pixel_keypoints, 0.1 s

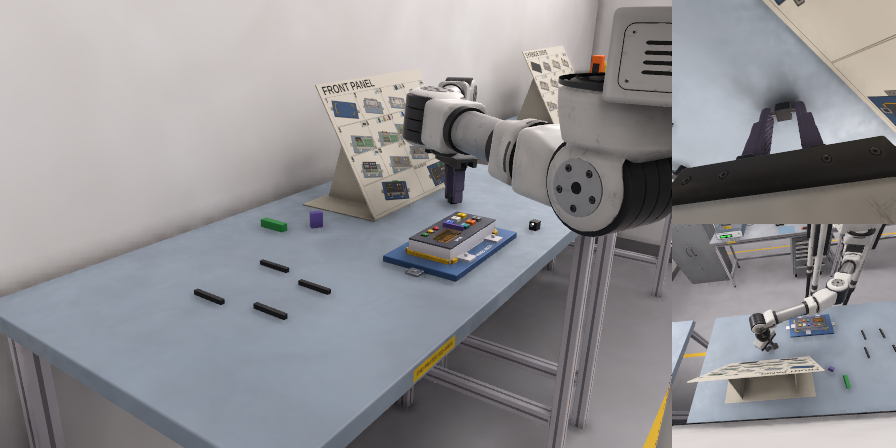R 262 -64 1362, 1 95 32, -27 -31 91, 29. Base. Camera 416, 0 -94 -34

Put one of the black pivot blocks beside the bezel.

R619358490619441500614437481 B500500500
